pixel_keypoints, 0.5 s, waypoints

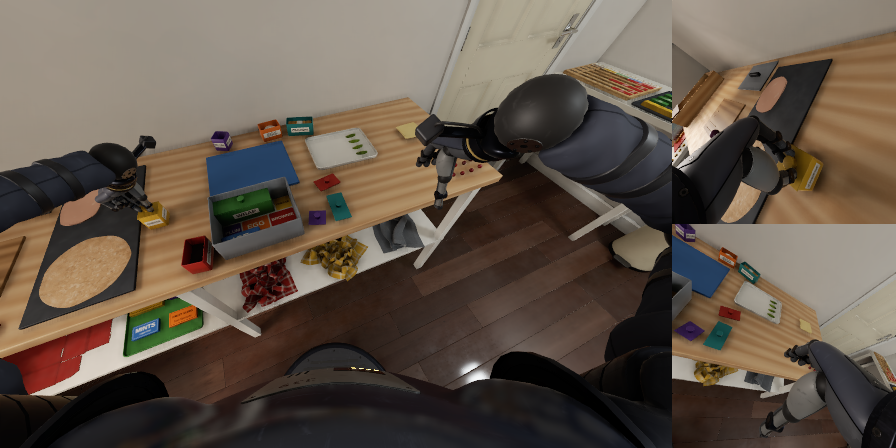R 192 -88 455, 0 57 82, -5 -82 57, 96, tips 15 -12 123, 21 106 124, 4 106 125, -13 107 122, -28 104 102. L -558 -50 646, 0 56 83, 98 18 -13, 13, tips 14 -26 125, 24 -54 126, 6 -54 125, -10 -43 56, -22 -42 51. Base. Camera 572, 0 -57 -82

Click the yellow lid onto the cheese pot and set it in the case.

R617352500t500500500 L266381384309441403302439401t501488498i499507498m500503498r500500500l501501500 B500500500
